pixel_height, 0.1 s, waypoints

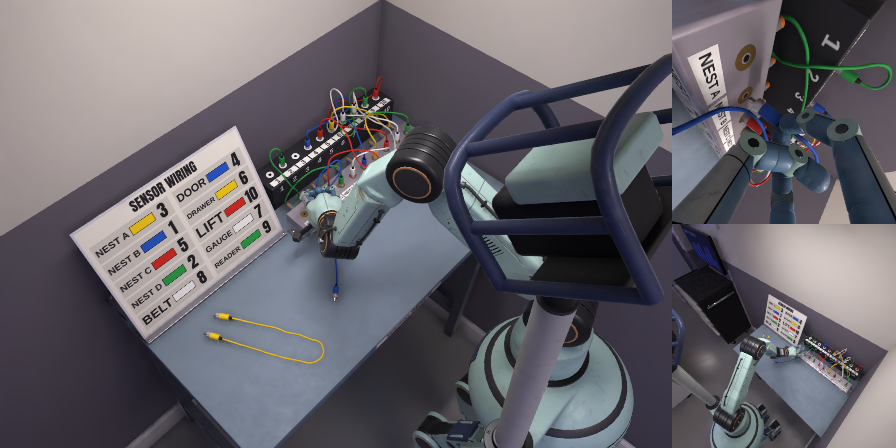R -43 1159 957, -23 41 89, -10 -91 39, 12, tips 0 28 100, 6 1 141, -8 1 141. Base. Camera 1240, 0 80 60, 100 0 0

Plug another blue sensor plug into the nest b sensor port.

R315195075501500500501t500501501i487499493m514498491 B500500500
